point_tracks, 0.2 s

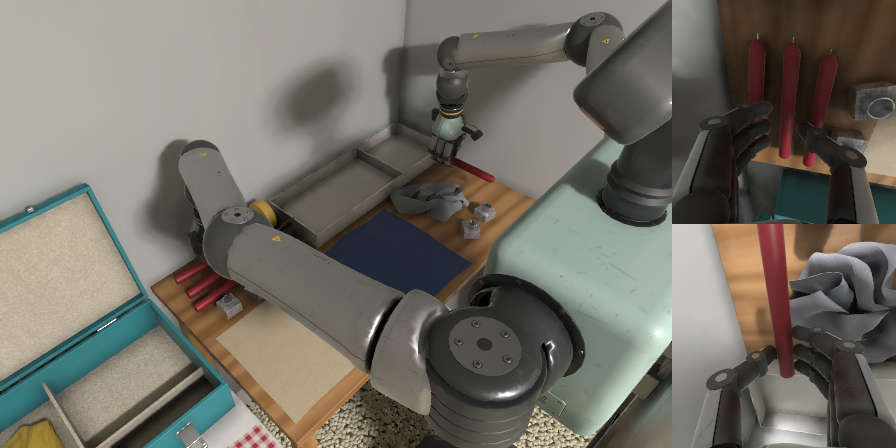R 311 -188 1329, 15 64 75, -71 60 -37, 18, tips 0 -17 144, 23 17 146, 0 18 146, -23 19 146. L -274 83 1116, -9 63 77, 69 60 -41, 29, tips 0 24 145, 23 -22 147, 0 -22 146, -23 -22 146. Base. Camera 886, -3 -72 -69
0: (450.0, 119.3, 1.238)
1: (452.8, 150.7, 1.336)
2: (444.3, 158.2, 1.322)
3: (0.000, -0.017, 0.144)
4: (0.023, 0.017, 0.146)
5: (0.000, 0.018, 0.146)
6: (-0.023, 0.019, 0.146)
10: (210.3, 226.4, 1.024)
11: (222.1, 265.9, 1.106)
12: (209.7, 252.5, 1.126)
13: (0.000, 0.024, 0.145)
14: (0.023, -0.022, 0.147)
15: (0.000, -0.022, 0.146)
16: (-0.023, -0.022, 0.146)
base: (0.000, 0.000, 0.000)

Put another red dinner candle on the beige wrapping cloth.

0: (450.1, 119.3, 1.238)
1: (451.2, 152.1, 1.333)
2: (446.1, 156.7, 1.325)
3: (0.000, -0.004, 0.139)
4: (0.023, 0.011, 0.144)
5: (0.000, 0.010, 0.143)
6: (-0.023, 0.011, 0.143)
10: (210.8, 226.5, 1.026)
11: (222.5, 266.0, 1.108)
12: (210.0, 252.7, 1.128)
